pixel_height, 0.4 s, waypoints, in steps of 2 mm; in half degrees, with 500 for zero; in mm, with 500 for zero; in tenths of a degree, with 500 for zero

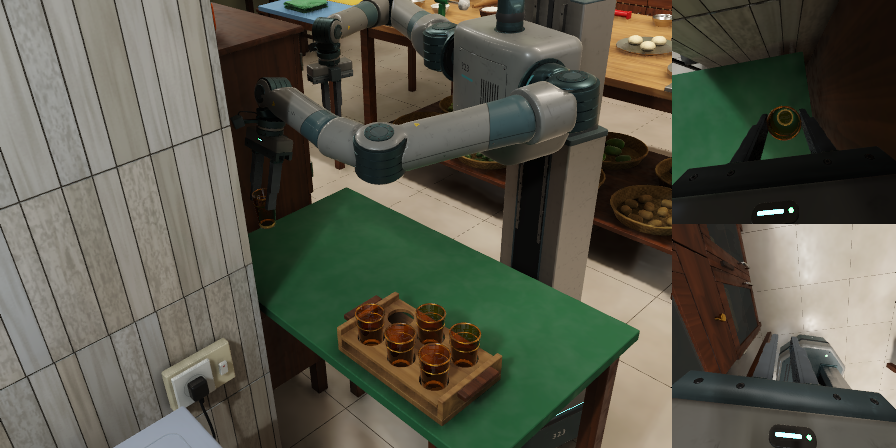R -60 781 1903, 0 100 -1, 91 0 42, 22. L -227 777 1396, -20 97 -16, -64 0 77, 55. Base. Camera 1648, -3 52 85, 100 7 0

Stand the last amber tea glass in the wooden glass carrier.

R332115434 L272187462500512500498
